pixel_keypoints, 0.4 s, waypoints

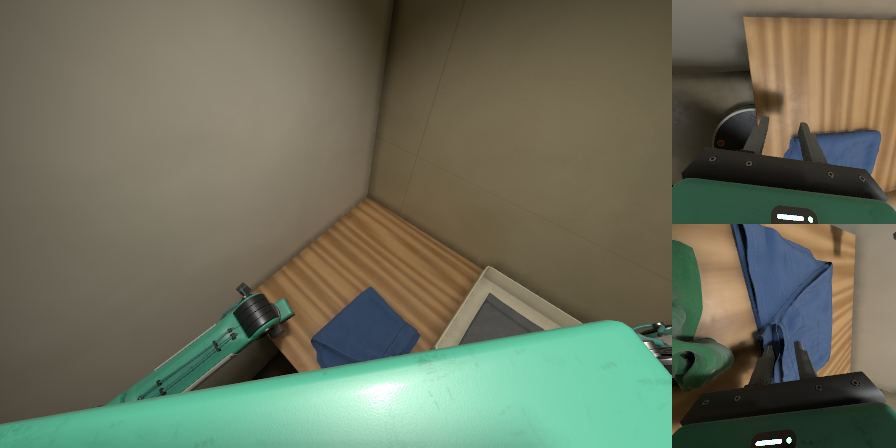R 169 406 724, -51 3 86, -49 -83 -26, 30. L -164 277 724, 2 40 92, 84 -50 21, 44. Base. Head -9 52. Camera 875, 0 -62 -79

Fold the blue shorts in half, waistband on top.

R600738438569719447562702457 L431639500452633500433652500 B500500500 E501501
